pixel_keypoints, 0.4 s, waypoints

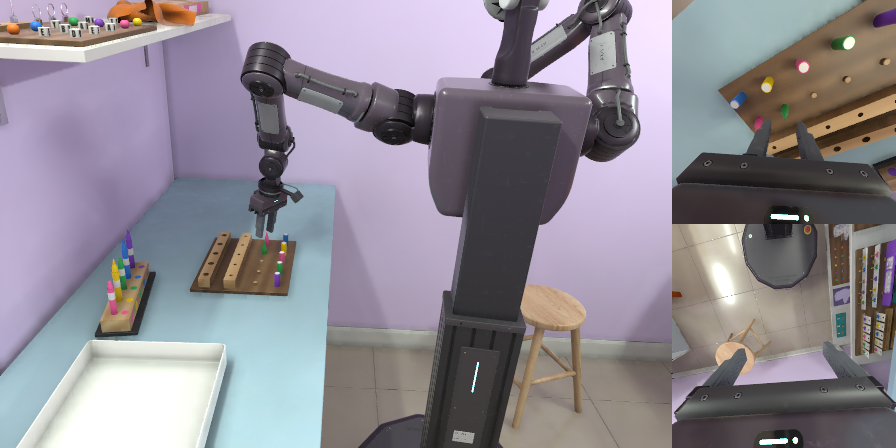R 396 -130 1499, -5 91 41, -99 -10 11, 110. L -203 18 1485, -18 86 48, -55 32 -77, 36. Base. Camera 730, 5 -91 -42

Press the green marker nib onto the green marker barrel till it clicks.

R642371500 L433455501421516499436504503 B500500500
